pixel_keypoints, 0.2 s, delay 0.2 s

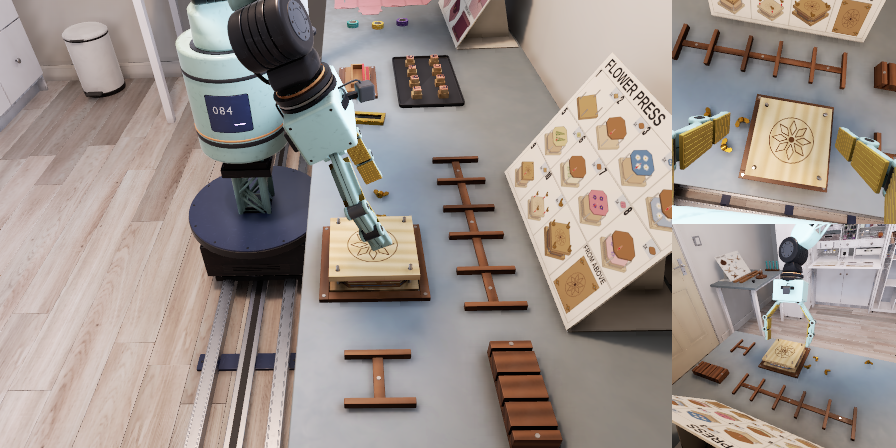R 69 -26 887, 45 66 60, 2 66 -75, 162. Base. Camera 674, -4 -75 -65

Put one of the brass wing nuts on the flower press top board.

R534297478540357474551431510 B500500500
